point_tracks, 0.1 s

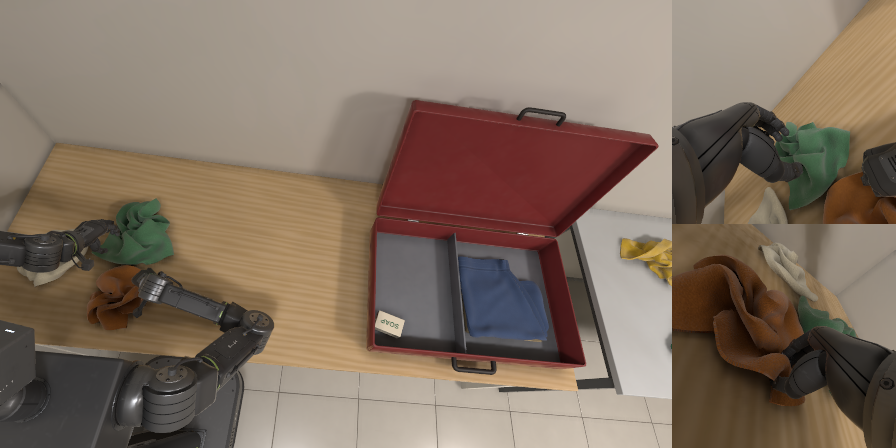R -602 208 1133, -13 44 89, -80 -57 17, 14, tips 13 28 103, 18 53 105, 3 56 105, -10 50 102, -23 52 92. L -635 49 987, -9 37 92, -27 88 -38, 41, tips 12 -13 104, 18 -66 105, 3 -66 105, -11 -66 102, -24 -68 91. Base. Camera 1965, 12 -44 -89
0: (134.2, 276.2, 1.027)
1: (152.1, 290.8, 1.130)
2: (144.6, 284.4, 1.136)
3: (0.013, 0.028, 0.103)
4: (0.018, 0.053, 0.105)
5: (0.003, 0.056, 0.105)
6: (-0.010, 0.050, 0.102)
7: (-0.023, 0.052, 0.092)
10: (84.5, 224.6, 0.876)
11: (103.2, 250.1, 0.976)
12: (114.4, 230.7, 0.999)
13: (0.012, -0.013, 0.104)
14: (0.018, -0.066, 0.105)
15: (0.003, -0.066, 0.105)
16: (-0.011, -0.066, 0.102)
17: (-0.024, -0.068, 0.091)
base: (0.000, 0.000, 0.000)

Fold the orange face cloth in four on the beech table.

0: (134.6, 276.4, 1.029)
1: (152.6, 291.0, 1.133)
2: (145.3, 284.8, 1.139)
3: (0.013, 0.031, 0.102)
4: (0.018, 0.051, 0.104)
5: (0.004, 0.054, 0.105)
6: (-0.011, 0.049, 0.102)
7: (-0.023, 0.051, 0.092)
10: (84.7, 224.5, 0.877)
11: (103.4, 250.0, 0.976)
12: (114.5, 230.7, 0.999)
13: (0.013, -0.012, 0.104)
14: (0.018, -0.065, 0.105)
17: (-0.023, -0.068, 0.091)
